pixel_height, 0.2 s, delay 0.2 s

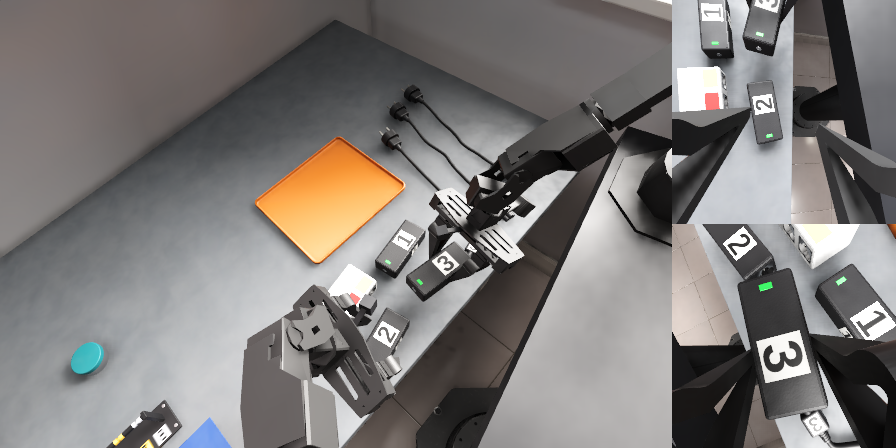R 103 596 264, -38 89 -25, -55 0 84, 45. L -13 524 127, 41 88 22, 54 -4 -84, 61. Camera 660, -11 85 51, 99 13 0

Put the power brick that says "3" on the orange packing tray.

R444260082500500500490 L376341136500500500500
